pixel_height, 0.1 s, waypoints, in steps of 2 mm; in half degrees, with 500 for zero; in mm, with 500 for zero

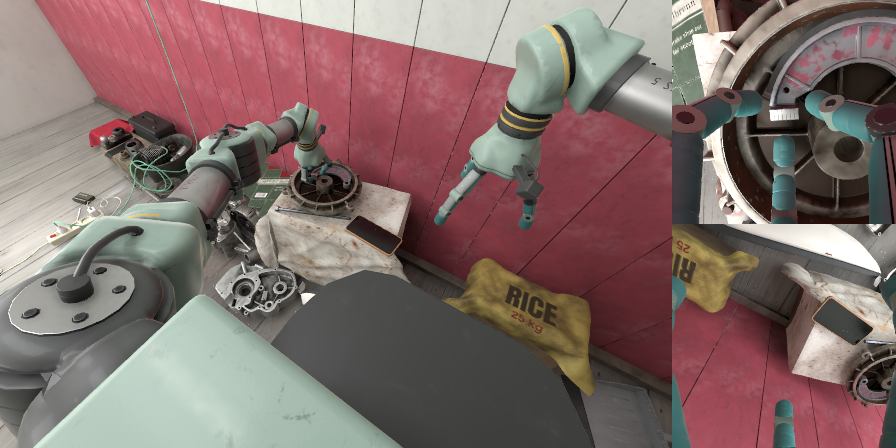R 254 363 350, 0 100 0, -83 0 56, 142, tips 0 -82 147, 71 41 147, -71 41 147. L -74 609 731, 6 95 30, 100 -8 6, 37, tips 0 27 147, 23 -13 147, -23 -13 146. Camera 1050, 0 77 64, 100 0 0

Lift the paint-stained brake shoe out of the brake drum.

R476202344500500500500 L314174214500500500499t500500500i500500500m500500501
